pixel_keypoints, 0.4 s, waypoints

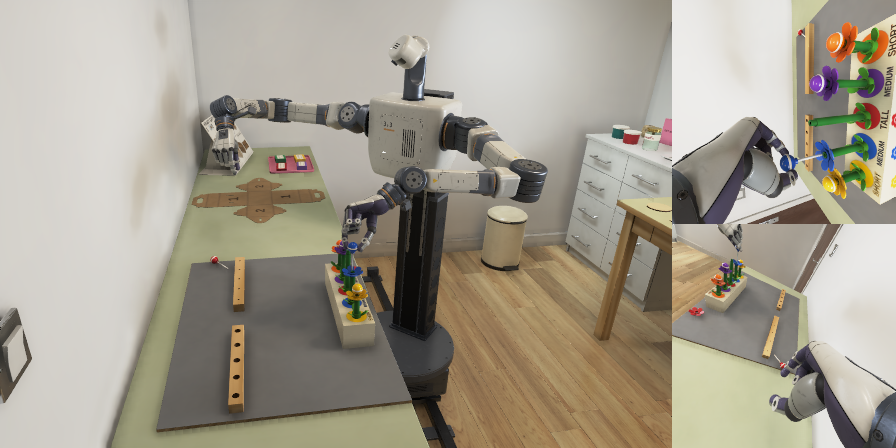R -346 -191 1713, 19 90 39, -4 41 -91, 17, tips 15 24 125, 15 70 125, 6 43 74, -10 40 66, -21 39 60. L 42 53 1249, -28 91 -32, 93 16 -34, 13, tips 15 -26 124, 15 -63 125, 7 -45 64, -10 -42 57, -22 -41 52. Base. Camera 806, 1 -91 -41

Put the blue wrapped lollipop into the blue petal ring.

R390366500401413503398420497t500500500i500500500m500500500r500500500l500500499 L528472503519537505512534502t501492499i501507498m500500500r499500500l501501501 B500500500
